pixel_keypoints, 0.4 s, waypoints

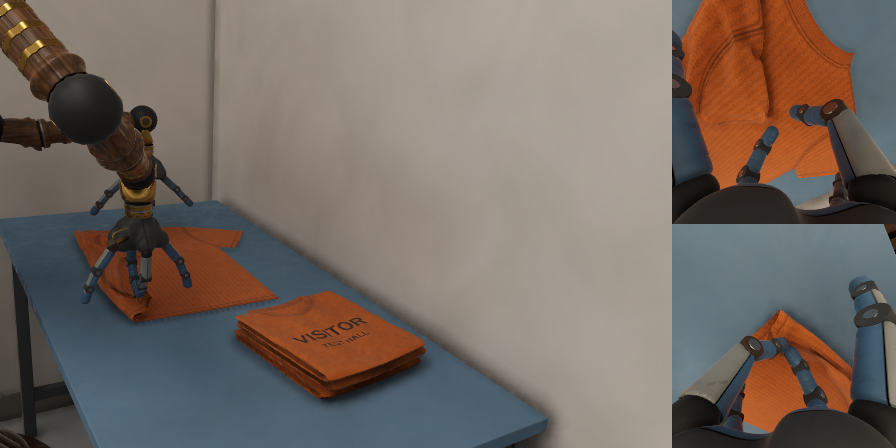R -453 151 1511, -8 95 29, -54 -29 79, 0, tips 0 -6 177, 118 0 177, 0 13 177, -116 0 177. L -583 -35 1993, -8 95 30, -55 -29 78, 30, tips 0 25 179, 145 0 158, 0 -25 179, -146 0 157. Base. Camera 1489, 7 -95 -30

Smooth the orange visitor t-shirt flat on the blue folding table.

R314529512316604512313599511t500526480i500500500m500463471r500500500 L308424500306479498310484502t500501500i500500500m500500500r500500500 B500500500
